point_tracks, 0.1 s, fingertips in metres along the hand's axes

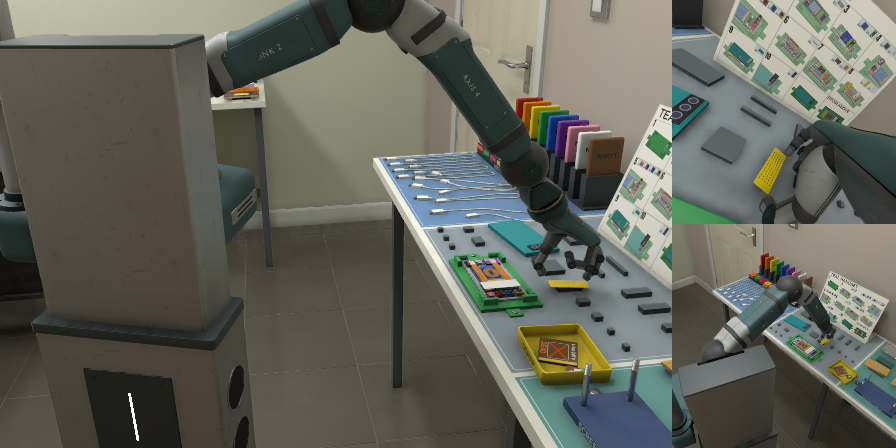R 403 88 1159, -6 88 48, 100 9 -4, 42, tips 15 8 118, 15 86 119, 6 44 74. Base. Camera 573, -3 -92 -38
0: (579.6, 213.1, 1.102)
1: (545.7, 271.6, 1.161)
2: (581.1, 274.8, 1.158)
3 thumb: (0.015, 0.008, 0.118)
4 index: (0.015, 0.086, 0.119)
5 middle: (0.006, 0.044, 0.074)
base: (0.000, 0.000, 0.000)

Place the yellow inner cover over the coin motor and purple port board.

0: (586.8, 216.5, 1.103)
1: (552.4, 274.3, 1.163)
2: (587.6, 277.8, 1.160)
3 thumb: (0.014, 0.008, 0.118)
